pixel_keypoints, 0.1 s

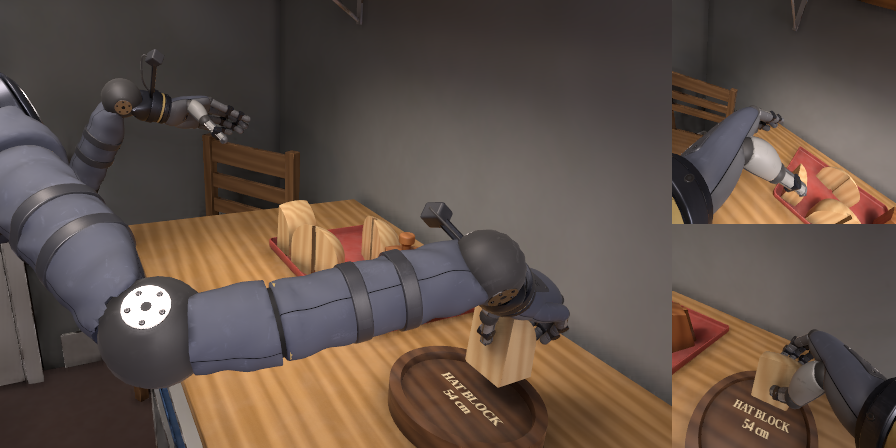R 220 134 733, -5 69 72, 87 -32 37, 44, tips 14 17 124, 21 76 125, 4 77 125, -13 74 122, -28 73 109. L -212 -197 1166, 85 53 6, -23 47 -85, 96, tips 15 12 123, 21 -106 124, 4 -106 125, -13 -107 122, -28 -104 102. Base. Camera 502, 4 -93 -35

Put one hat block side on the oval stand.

R694567501652664505681642497t501536488i499479495m501489498r501494499l500500500 L348310500 B500500500
